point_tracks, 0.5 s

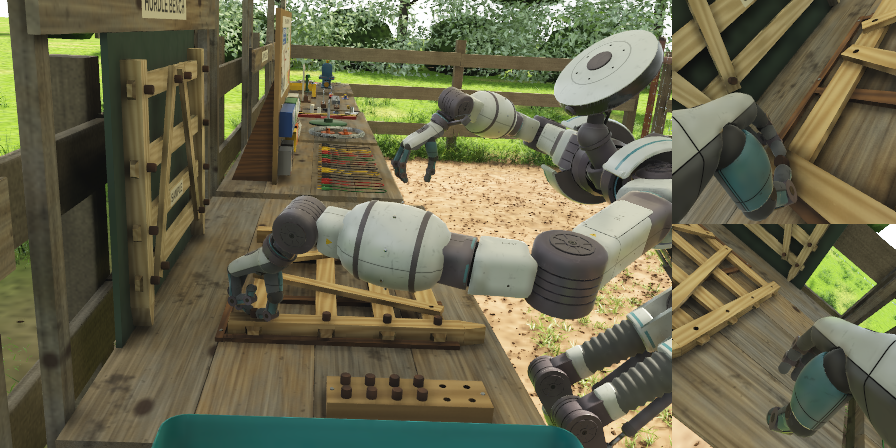R 246 -147 2014, -4 96 29, -98 2 -20, 52, tips 21 22 153, 30 94 155, 5 94 155. L -163 182 1279, -7 95 30, 84 22 -49, 4, tips 24 -40 133, 27 -72 135, 9 -55 81. Base. Camera 588, 5 -96 -29
0: (417.9, 136.6, 1.978)
1: (426.0, 175.3, 2.021)
2: (403.6, 175.4, 2.007)
3: (0.021, 0.022, 0.153)
4: (0.030, 0.094, 0.155)
5: (0.005, 0.094, 0.155)
10: (253.9, 258.6, 1.243)
11: (256.3, 317.8, 1.273)
12: (246.8, 314.2, 1.284)
13: (0.024, -0.040, 0.133)
14: (0.027, -0.072, 0.135)
15: (0.009, -0.055, 0.081)
base: (0.000, 0.000, 0.000)

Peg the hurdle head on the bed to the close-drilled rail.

0: (417.9, 136.6, 1.978)
1: (426.0, 175.3, 2.021)
2: (403.7, 175.4, 2.007)
5: (0.005, 0.094, 0.154)
10: (253.8, 258.6, 1.242)
11: (256.8, 318.0, 1.272)
12: (246.2, 314.0, 1.285)
13: (0.024, -0.037, 0.133)
14: (0.027, -0.075, 0.136)
